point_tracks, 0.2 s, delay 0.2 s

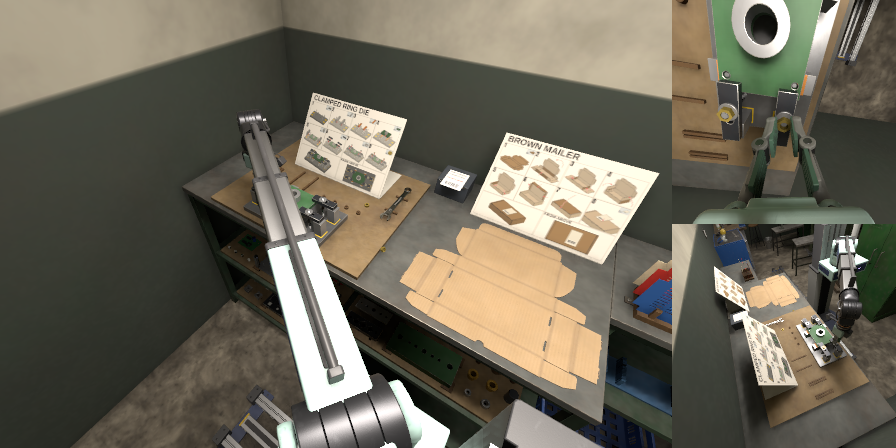R -253 -136 1091, 0 72 70, -40 64 -66, 16. Base. Camera 792, 0 -72 -70
0: (255.8, 153.3, 1.007)
1: (264.6, 180.7, 1.103)
2: (258.8, 186.6, 1.079)
base: (0.000, 0.000, 0.000)

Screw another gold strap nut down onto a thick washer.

0: (256.0, 153.4, 1.007)
1: (266.5, 183.7, 1.091)
2: (257.5, 183.9, 1.090)
